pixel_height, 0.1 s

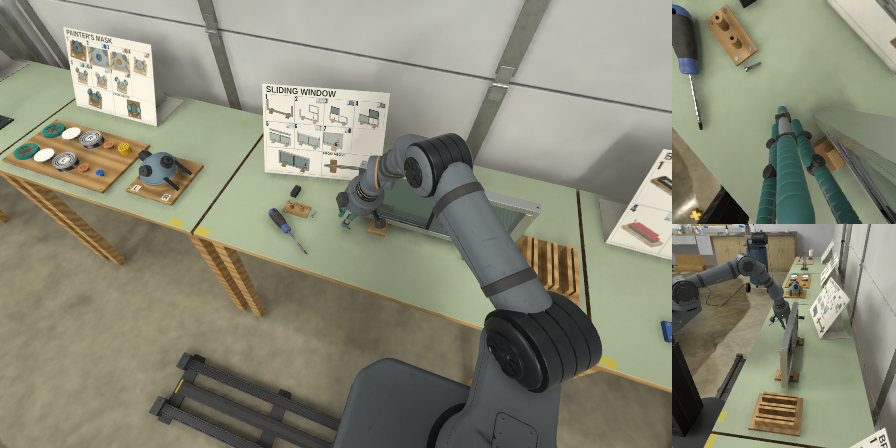R 31 834 605, -26 94 23, 23 -18 96, 22. Base. Camera 879, 0 82 57, 100 0 0

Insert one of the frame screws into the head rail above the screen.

R344217045498500498500 B500500500
